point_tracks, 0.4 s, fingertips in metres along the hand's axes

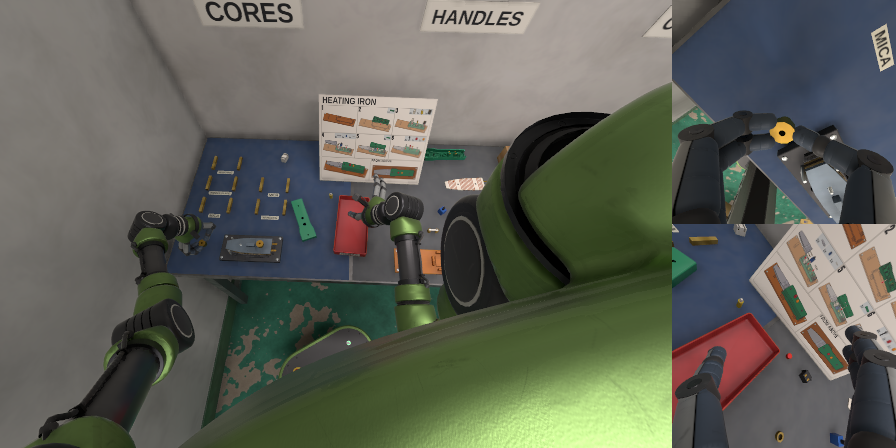R 94 -88 932, -15 -46 87, 59 -75 -30, 126, tips 0 -75 146, 12 74 147, -12 74 147. L -454 68 977, 0 46 89, 63 -69 36, 15, tips 0 17 129, 12 -15 130, -12 -15 130. Base. Head -28 63. Camera 945, 0 -45 -89
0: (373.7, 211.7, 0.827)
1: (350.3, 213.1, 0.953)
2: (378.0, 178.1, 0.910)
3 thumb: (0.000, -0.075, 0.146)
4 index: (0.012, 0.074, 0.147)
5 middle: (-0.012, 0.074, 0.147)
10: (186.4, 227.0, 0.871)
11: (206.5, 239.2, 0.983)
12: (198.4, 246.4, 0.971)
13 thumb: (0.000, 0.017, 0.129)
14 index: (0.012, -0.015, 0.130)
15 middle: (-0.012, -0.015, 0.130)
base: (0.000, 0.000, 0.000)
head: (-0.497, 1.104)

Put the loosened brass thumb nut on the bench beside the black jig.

0: (373.9, 211.7, 0.827)
1: (350.5, 213.1, 0.953)
2: (378.2, 178.2, 0.910)
10: (190.4, 231.2, 0.898)
11: (207.8, 244.1, 1.008)
12: (203.3, 248.1, 1.001)
13 thumb: (0.000, 0.011, 0.126)
14 index: (0.012, -0.009, 0.127)
15 middle: (-0.012, -0.010, 0.127)
